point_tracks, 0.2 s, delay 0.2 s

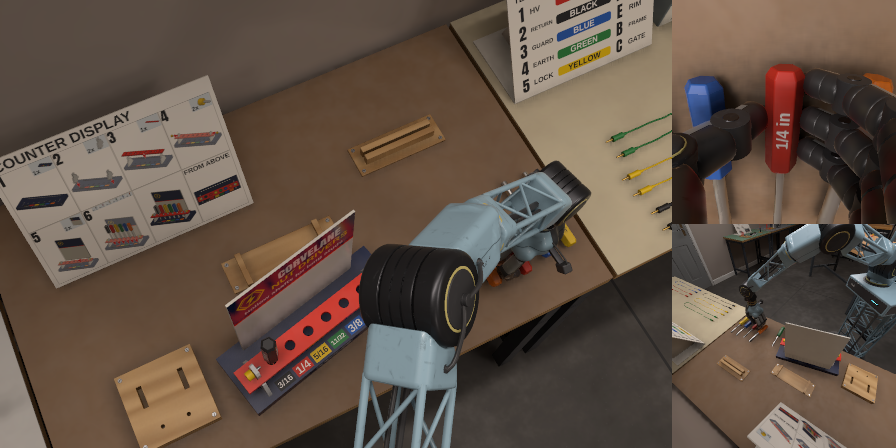R 359 58 1555, -2 39 92, -90 39 -19, 23, tips 0 -24 175, 30 22 178, 0 22 178, -30 22 178. Base. Camera 2275, 1 -39 -92
0: (532.2, 229.0, 1.445)
1: (526.3, 248.1, 1.559)
2: (507.7, 256.8, 1.551)
3: (0.000, -0.024, 0.175)
4: (0.030, 0.022, 0.178)
5: (0.000, 0.022, 0.178)
6: (-0.030, 0.022, 0.178)
base: (0.000, 0.000, 0.000)

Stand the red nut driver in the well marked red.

0: (544.9, 221.4, 1.386)
1: (524.1, 242.7, 1.500)
2: (511.2, 245.9, 1.492)
3: (0.000, -0.003, 0.167)
4: (0.030, 0.010, 0.174)
5: (0.000, 0.011, 0.174)
6: (-0.030, 0.010, 0.174)
